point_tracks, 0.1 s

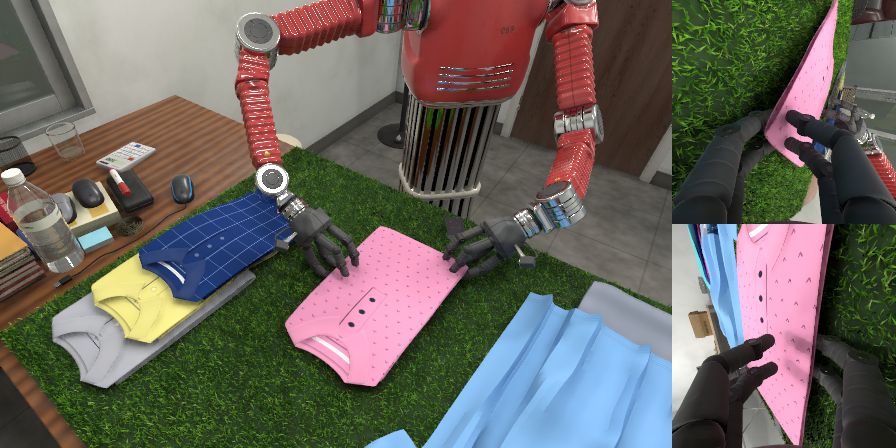R 19 94 870, 66 75 -1, -44 39 81, 33, tips 19 -17 145, 18 32 147, -18 32 146, -18 -16 145. L 249 84 876, -82 52 25, -54 -55 -64, 3, tips 18 9 145, 18 -11 147, -18 -13 146, -18 8 146. Camera 692, 0 -74 -67
0: (306.4, 224.7, 0.871)
1: (350.0, 263.7, 0.848)
2: (338.4, 271.5, 0.891)
3: (0.019, -0.017, 0.145)
4: (0.018, 0.032, 0.147)
5: (-0.018, 0.032, 0.146)
6: (-0.018, -0.016, 0.145)
10: (505.1, 233.8, 0.846)
11: (450.8, 260.2, 0.869)
12: (454.9, 265.6, 0.884)
13: (0.018, 0.009, 0.145)
14: (0.018, -0.011, 0.147)
15: (-0.018, -0.013, 0.146)
16: (-0.018, 0.008, 0.146)

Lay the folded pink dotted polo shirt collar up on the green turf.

0: (305.9, 225.2, 0.873)
1: (351.9, 262.5, 0.842)
2: (335.4, 273.3, 0.903)
3: (0.019, -0.027, 0.146)
4: (0.018, 0.045, 0.146)
5: (-0.018, 0.051, 0.145)
6: (-0.018, -0.027, 0.146)
10: (504.8, 233.6, 0.846)
11: (451.1, 260.8, 0.870)
12: (454.6, 265.3, 0.883)
13: (0.018, -0.007, 0.137)
14: (0.018, 0.021, 0.127)
15: (-0.018, 0.013, 0.132)
16: (-0.018, -0.019, 0.130)
